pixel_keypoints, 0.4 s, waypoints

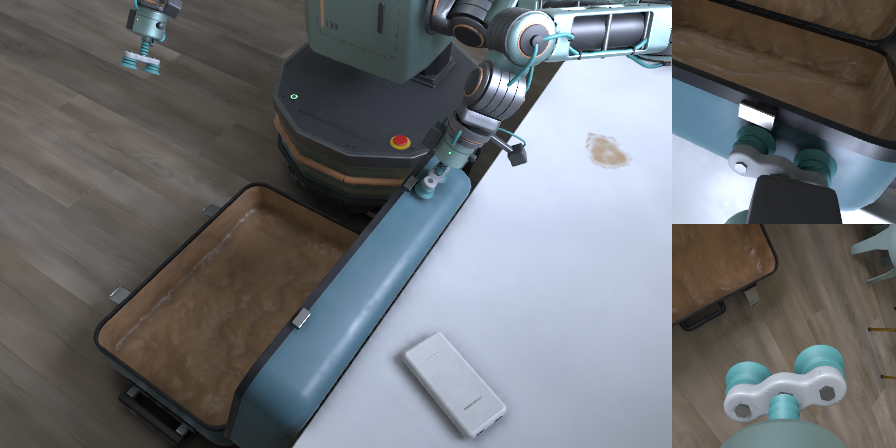R -357 -282 1030, -31 92 24, -58 1 -81, 40. L 153 -63 928, -39 67 63, 49 -43 76, 0. Camera 1145, -1 -64 -77

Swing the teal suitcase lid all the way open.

R319170500318274500290264500 L633360506600438518586456483
